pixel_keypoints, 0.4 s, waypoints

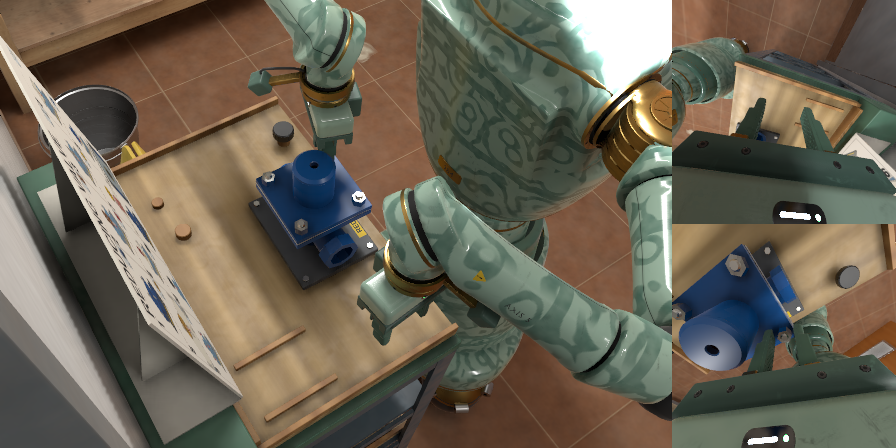R -18 -108 975, -4 53 85, -24 -83 50, 27. L 77 113 805, -4 54 84, -78 51 -36, 50. Base. Camera 898, 4 -53 -84

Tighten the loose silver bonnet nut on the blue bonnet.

R489300499493393508481381491 L577568500 B500500500
